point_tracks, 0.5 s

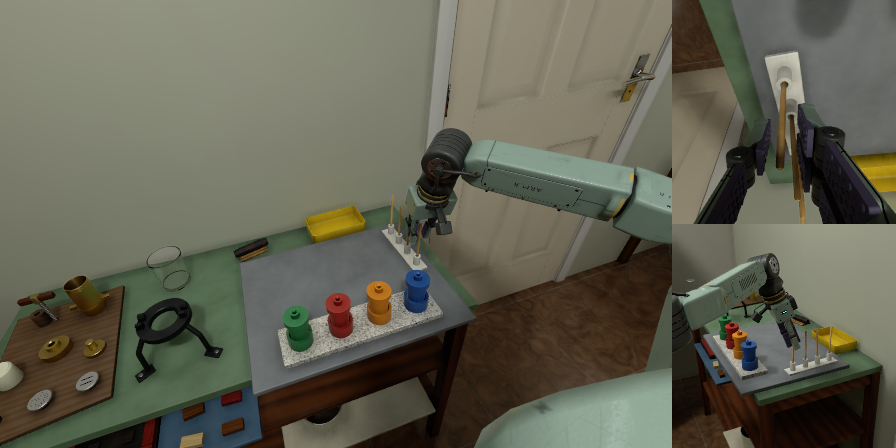R 193 19 751, 2 55 83, -98 16 -8, 22. Base. Camera 596, -8 -80 -60
0: (429.2, 199.8, 0.651)
1: (426.3, 229.9, 0.752)
2: (409.1, 232.8, 0.749)
base: (0.000, 0.000, 0.000)

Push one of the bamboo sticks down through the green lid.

0: (428.9, 201.2, 0.653)
1: (421.6, 231.7, 0.754)
2: (413.4, 233.1, 0.752)
